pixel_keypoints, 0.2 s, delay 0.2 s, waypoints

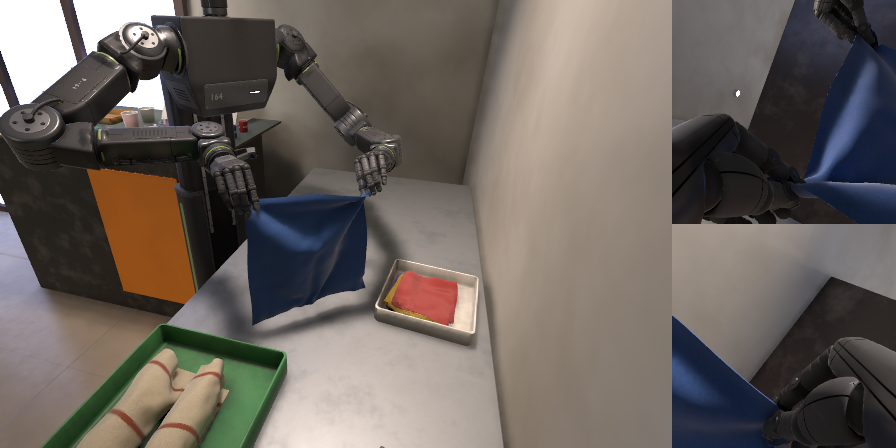R -154 -33 684, 37 93 -9, 37 -23 -90, 0, tips 13 37 105, 19 45 106, 2 39 105, -10 38 102, -23 39 91. L 66 -64 751, 2 85 -52, 55 43 72, 0, tips 12 -43 104, 21 -45 107, 1 -41 106, -10 -38 102, -23 -39 92. Base. Camera 1383, 3 -88 -48

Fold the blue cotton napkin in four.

R393396649411474649413471653t503527487i497481492m502493496 L512395627516457637511451639t504478489i495518492m502508495 B500501499
